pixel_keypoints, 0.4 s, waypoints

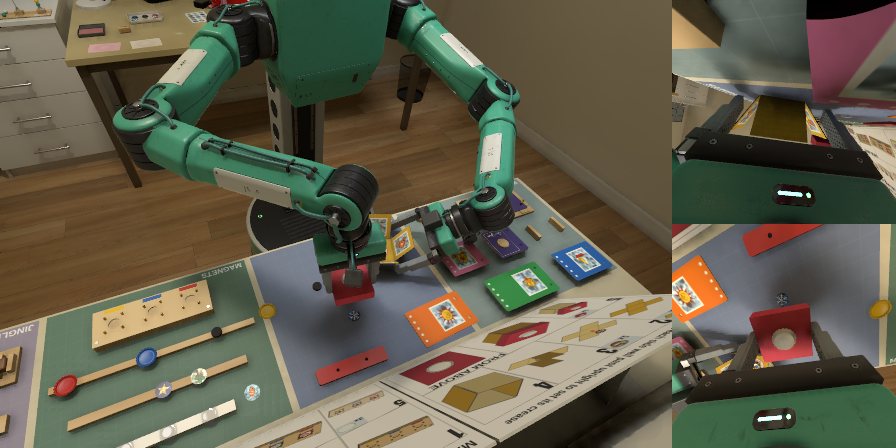R 26 104 649, 5 68 73, -97 19 -12, 71. L 133 48 783, -85 38 37, 4 74 -67, 110. Base. Camera 624, 5 -67 -74

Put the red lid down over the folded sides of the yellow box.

R511460569540519550497532569 L608501502561566506553502499 B500500500
